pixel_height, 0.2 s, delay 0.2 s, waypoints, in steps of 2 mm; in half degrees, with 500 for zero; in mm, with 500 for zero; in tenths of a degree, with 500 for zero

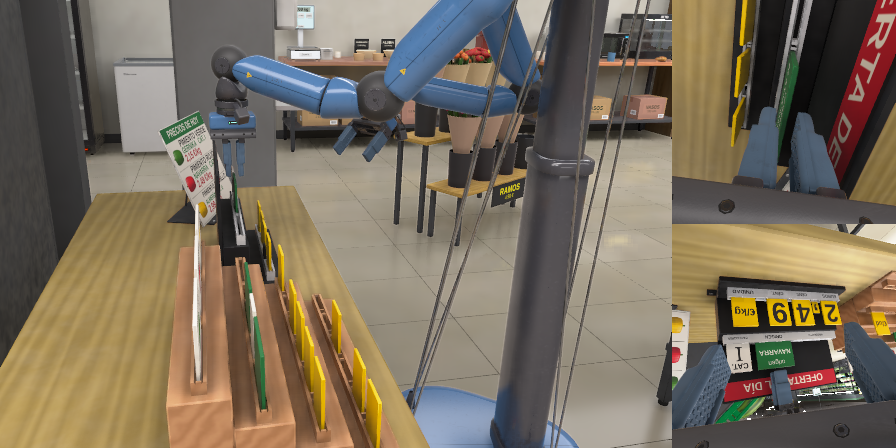R 49 326 1427, -55 66 -52, 67 -2 -74, 94. L -215 333 1256, 0 100 0, -98 0 -21, 16. Base. Camera 1383, 1 34 94, 100 -2 0

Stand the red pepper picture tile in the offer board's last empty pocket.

R353150529 L244161540499500500509 B500500500
